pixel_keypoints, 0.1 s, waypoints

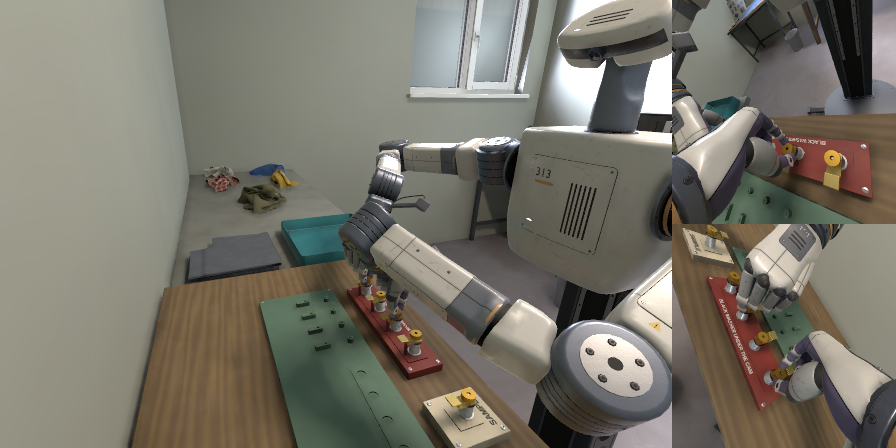R 72 123 801, -1 94 35, -55 28 -78, 6, tips 15 32 124, 16 61 125, 7 44 65, -10 41 57, -21 41 52. L 119 167 677, 0 94 34, -56 28 -78, 5, tips 15 -34 124, 15 -63 125, 7 -44 65, -10 -41 58, -21 -40 53. Base. Camera 457, 0 -94 -35

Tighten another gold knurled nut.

R532505500531575496528580503t501504499i500497499m500500499r500500499l501499501 L563543500558629503561622496t500496499i501504499m500500500r500501500l500500500 B500500500
